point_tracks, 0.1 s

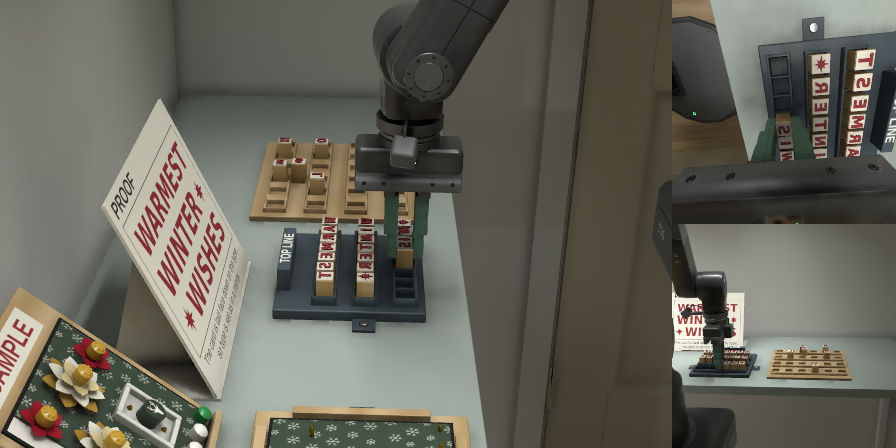R 75 23 1218, -1 90 43, -100 -3 3, 17. Base. Camera 597, 1 -90 -44
0: (408.0, 141.2, 1.166)
1: (420.8, 244.6, 1.218)
2: (386.8, 243.7, 1.219)
base: (0.000, 0.000, 0.000)

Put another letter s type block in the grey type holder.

0: (408.4, 145.3, 1.168)
1: (417.9, 248.1, 1.220)
2: (390.4, 247.4, 1.221)
